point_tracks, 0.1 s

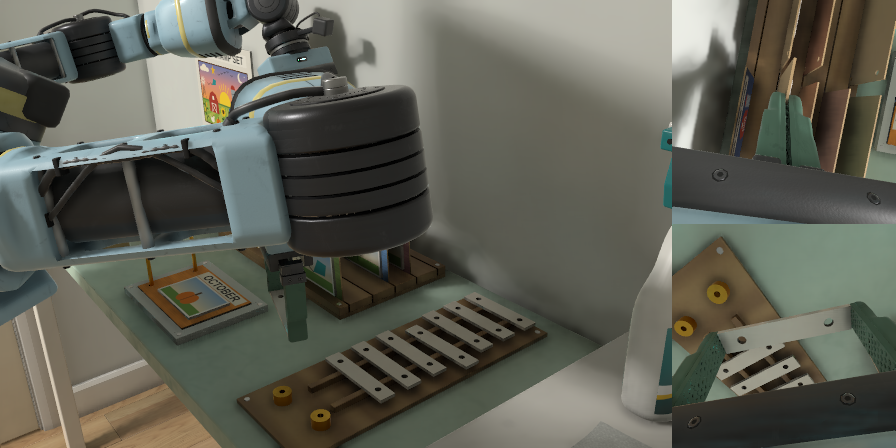R -57 93 832, 5 91 40, -27 -37 89, 103. L -27 -148 1130, 34 94 -2, -81 28 -51, 1. Base. Camera 1278, -5 -92 -39
0: (276.6, 207.6, 0.783)
1: (297.4, 331.2, 0.777)
2: (274.4, 280.1, 0.886)
10: (291.4, 56.3, 1.133)
11: (312.0, 129.5, 1.125)
12: (323.1, 126.6, 1.135)
base: (0.000, 0.000, 0.000)

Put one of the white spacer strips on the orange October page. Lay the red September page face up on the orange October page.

0: (257.3, 196.8, 0.810)
1: (268.3, 316.3, 0.804)
2: (265.6, 268.5, 0.912)
10: (289.3, 31.5, 1.111)
11: (308.4, 106.2, 1.101)
12: (320.5, 103.7, 1.113)
